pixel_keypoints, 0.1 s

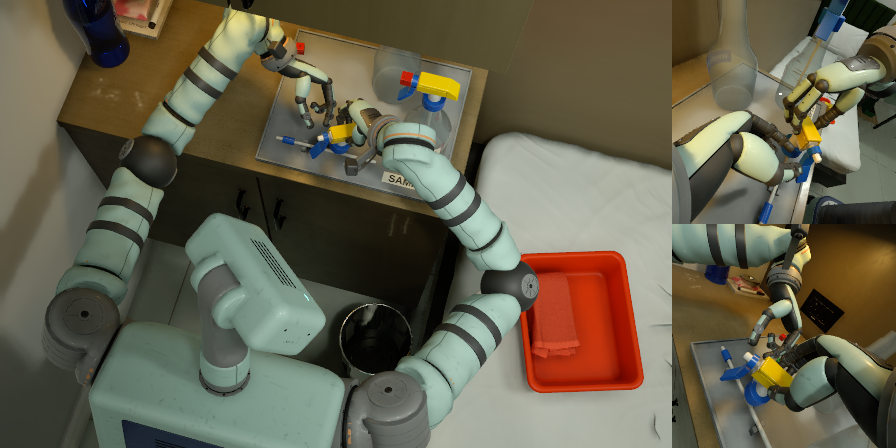R 20 -154 1402, -30 27 92, -25 -95 20, 18, tips 12 27 103, 19 58 105, 4 58 103. L -32 -176 1412, 10 97 20, -84 19 -51, 9, tips 13 -25 104, 17 -53 105, 5 -41 73. Base. Camera 2150, 0 -34 -94

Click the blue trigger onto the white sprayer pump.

R535323501506374499504355497t503528487i498484495m500485494 L470237486469346494487341494t501500500i499500500m500499503 B500500500
